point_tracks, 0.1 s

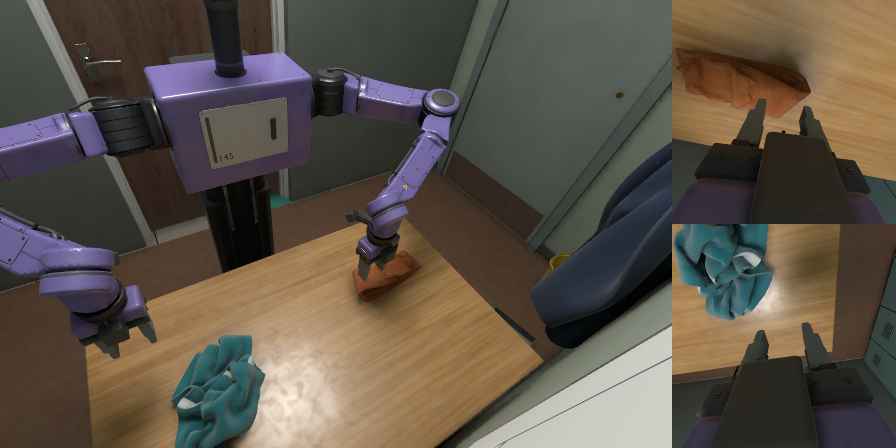R -369 213 599, -9 70 71, -86 30 -40, 50. L 93 117 859, -8 70 71, -80 38 -47, 50. Base. Camera 1597, 8 -70 -71
0: (104.7, 305.7, 0.513)
1: (152.9, 331.6, 0.613)
2: (109.9, 348.9, 0.585)
10: (378.7, 237.2, 0.774)
11: (360.5, 274.1, 0.843)
12: (380.6, 262.2, 0.876)
base: (0.000, 0.000, 0.000)

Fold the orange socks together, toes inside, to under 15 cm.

0: (105.0, 305.5, 0.514)
1: (153.0, 331.4, 0.613)
2: (110.1, 348.7, 0.585)
10: (375.3, 243.2, 0.793)
11: (357.7, 278.8, 0.861)
12: (377.5, 267.0, 0.894)
